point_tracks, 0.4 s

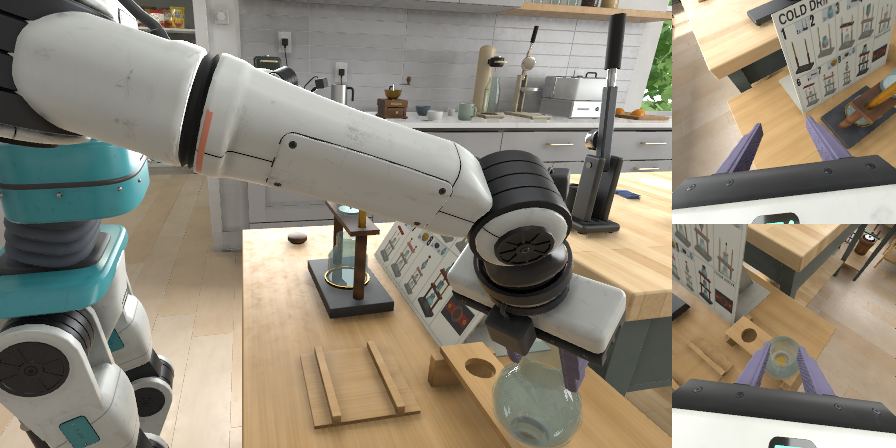R 225 150 450, 42 62 66, 67 27 -69, 49. L 17 -147 1074, 58 80 16, -21 34 -92, 80. Base. Camera 448, 3 -94 -35
0: (531.1, 307.6, 0.371)
1: (512.7, 346.2, 0.474)
2: (578.0, 378.3, 0.427)
10: (314.0, 127.2, 1.055)
11: (337.5, 170.2, 1.028)
12: (345.2, 162.0, 1.120)
base: (0.000, 0.000, 0.000)

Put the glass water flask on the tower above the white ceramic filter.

0: (532.0, 302.1, 0.369)
1: (515.8, 343.4, 0.470)
2: (576.2, 372.6, 0.427)
10: (314.0, 127.1, 1.055)
11: (337.5, 170.2, 1.028)
12: (345.2, 162.0, 1.120)
